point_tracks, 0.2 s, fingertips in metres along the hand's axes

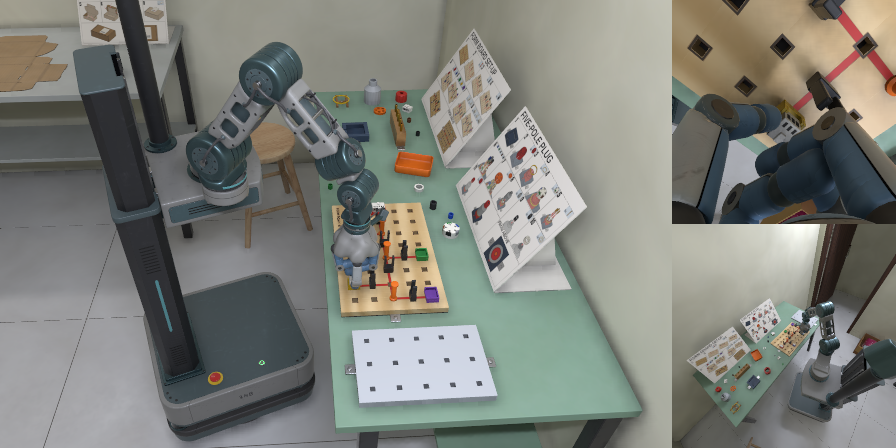R 44 125 1356, -1 75 66, 5 66 -75, 15, tips 0 -16 157, -15 0 129, 0 17 159, 23 0 97. Base. Camera 1042, 1 -75 -66
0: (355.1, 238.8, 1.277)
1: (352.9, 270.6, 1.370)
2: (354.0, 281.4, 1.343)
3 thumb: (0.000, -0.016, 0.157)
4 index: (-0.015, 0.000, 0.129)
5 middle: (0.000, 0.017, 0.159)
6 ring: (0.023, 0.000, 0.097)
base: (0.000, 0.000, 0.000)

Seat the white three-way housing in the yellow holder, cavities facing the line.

0: (354.9, 238.8, 1.278)
1: (353.0, 272.9, 1.365)
2: (353.6, 279.1, 1.350)
3 thumb: (0.000, -0.015, 0.157)
4 index: (-0.017, 0.000, 0.127)
5 middle: (0.000, 0.018, 0.157)
6 ring: (0.023, 0.000, 0.099)
